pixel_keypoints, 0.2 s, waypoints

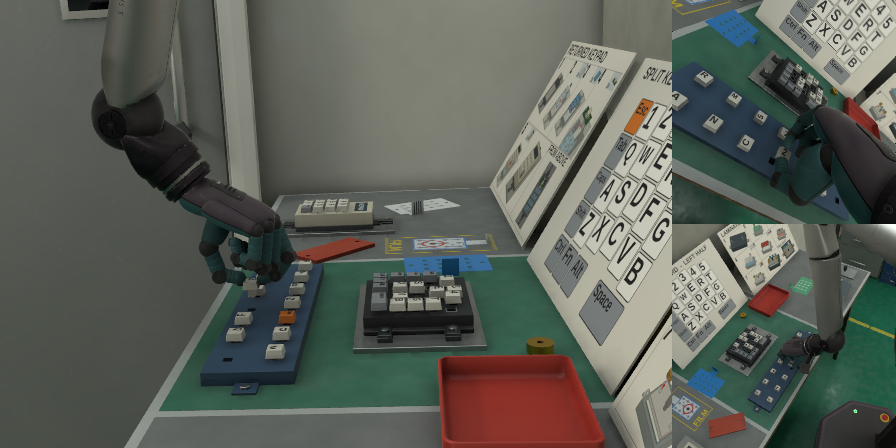R -95 73 978, 7 97 24, 100 -5 -8, 4, tips 18 32 107, 18 60 108, 6 43 67, -10 41 60, -21 40 55. Base. Camera 341, -5 -97 -24

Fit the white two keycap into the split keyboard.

R437413493438569493456568494t500503498i501495498m500500497r500500498l500500499 B500500500
